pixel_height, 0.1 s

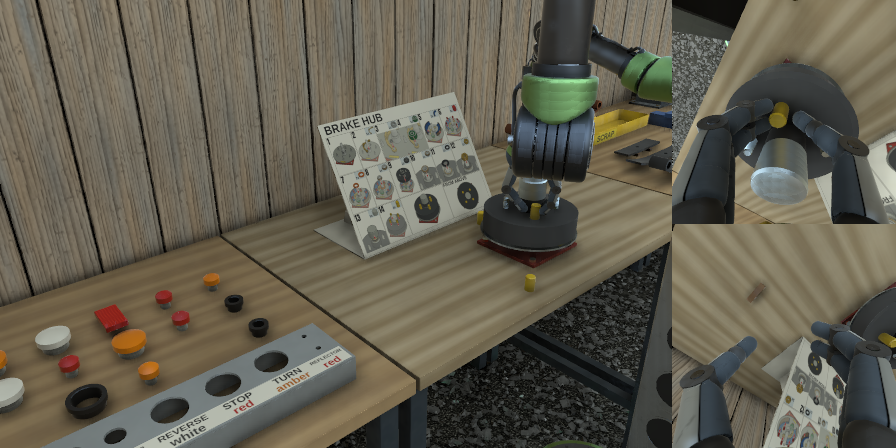R 472 416 1424, 0 100 0, -2 0 -100, 59, tips 0 -39 145, 12 38 146, -12 37 146. L 377 503 1116, 12 99 -4, -93 13 33, 22, tips 0 18 144, 12 -20 147, -12 -21 147. Base. Camera 618, -2 43 90, 100 5 0

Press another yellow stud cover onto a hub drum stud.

R536120202500500500501t500500500i500500500m500500500 L532205114500500500504t500502501i500499500m500500500 B500500500
